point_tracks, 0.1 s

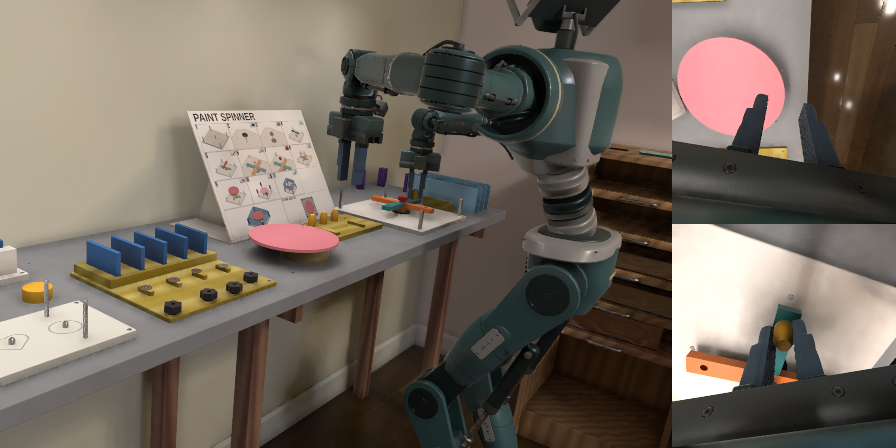R 226 -86 1731, -10 96 25, 99 12 -6, 18. L 27 -93 1191, -10 96 26, 64 26 -72, 32. Base. Camera 389, 10 -96 -25
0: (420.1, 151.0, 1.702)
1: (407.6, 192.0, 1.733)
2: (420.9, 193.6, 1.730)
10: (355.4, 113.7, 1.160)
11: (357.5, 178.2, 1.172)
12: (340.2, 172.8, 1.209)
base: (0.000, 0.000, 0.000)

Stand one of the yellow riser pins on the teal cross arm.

0: (420.1, 150.9, 1.702)
1: (405.6, 191.7, 1.733)
2: (422.8, 193.7, 1.730)
10: (354.6, 115.5, 1.172)
11: (357.1, 179.3, 1.186)
12: (339.1, 173.9, 1.221)
